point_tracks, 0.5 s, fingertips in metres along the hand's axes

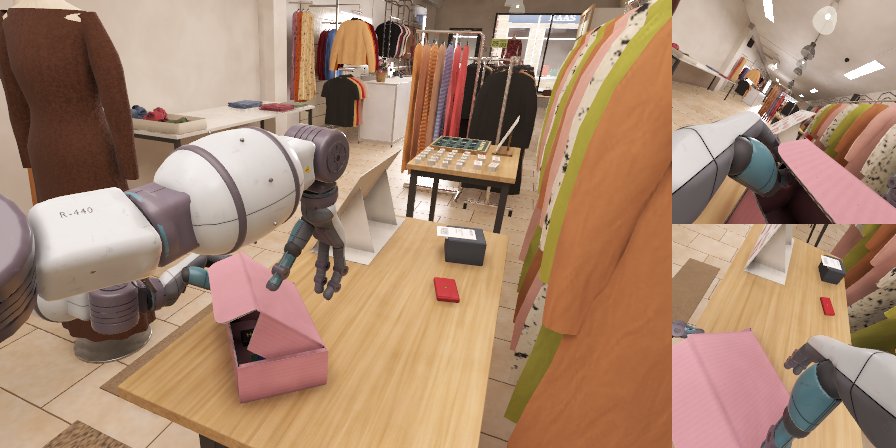R -63 110 766, -37 93 5, 58 19 80, 118, tips 21 -11 153, 30 127 154, 6 127 155. L -203 120 915, 93 26 26, 5 61 -79, 1, tips 22 -48 153, 29 -71 155, 6 -70 153. Base. Camera 581, 4 -92 -38
0: (324.6, 222.2, 0.760)
1: (274.1, 280.2, 0.712)
2: (322.9, 285.7, 0.821)
3 thumb: (0.021, -0.011, 0.153)
4 index: (0.030, 0.127, 0.154)
5 middle: (0.006, 0.127, 0.155)
10: (185.7, 265.4, 0.884)
11: (241.4, 281.8, 0.907)
12: (242.6, 274.7, 0.924)
13 thumb: (0.022, -0.048, 0.153)
14 index: (0.029, -0.071, 0.155)
15 middle: (0.006, -0.070, 0.153)
base: (0.000, 0.000, 0.000)

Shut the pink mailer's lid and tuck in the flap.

0: (325.0, 229.6, 0.840)
1: (284.3, 279.1, 0.762)
2: (318.5, 292.2, 0.880)
3 thumb: (0.021, -0.012, 0.153)
4 index: (0.030, 0.127, 0.155)
10: (186.0, 265.4, 0.884)
11: (241.6, 281.8, 0.907)
12: (242.7, 275.2, 0.923)
13 thumb: (0.019, -0.057, 0.150)
14 index: (0.029, -0.059, 0.151)
15 middle: (0.006, -0.069, 0.152)
